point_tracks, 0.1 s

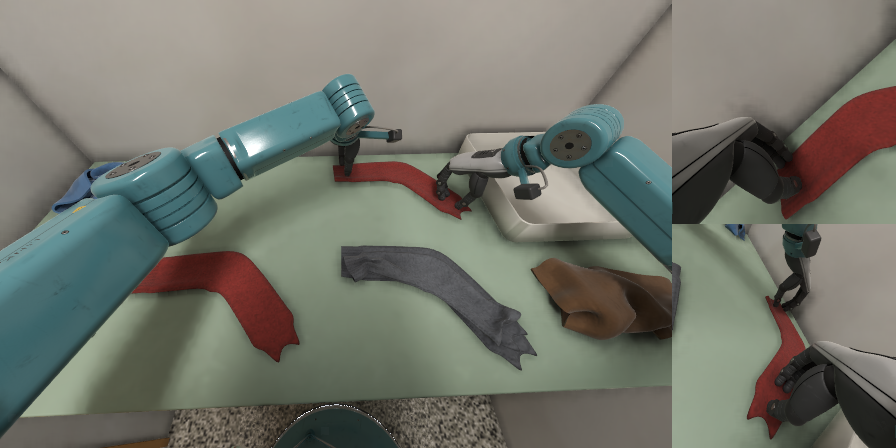R 251 -54 522, 0 61 79, -62 -62 48, 22, tips 15 29 125, 22 65 126, 4 66 126. L 27 -142 590, 0 62 79, 5 79 -62, 24, tips 15 -28 124, 21 -67 125, 4 -67 125. Base. Head 0 52. Camera 1196, 0 -61 -79
0: (476.6, 150.7, 0.427)
1: (459.5, 203.4, 0.512)
2: (443.0, 192.5, 0.532)
3: (0.015, 0.029, 0.125)
4: (0.022, 0.065, 0.126)
5: (0.004, 0.066, 0.126)
10: (347.8, 117.8, 0.496)
11: (346.7, 170.8, 0.577)
12: (345.2, 159.3, 0.604)
13: (0.015, -0.028, 0.124)
14: (0.021, -0.067, 0.125)
15: (0.004, -0.067, 0.125)
base: (0.000, 0.000, 0.000)
head: (0.000, 0.908)

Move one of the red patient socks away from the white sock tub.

0: (476.1, 151.6, 0.429)
1: (459.1, 204.1, 0.514)
2: (442.6, 193.1, 0.534)
4: (0.022, 0.066, 0.126)
10: (347.8, 118.8, 0.497)
11: (346.6, 171.5, 0.578)
12: (345.2, 160.0, 0.605)
13: (0.016, -0.028, 0.124)
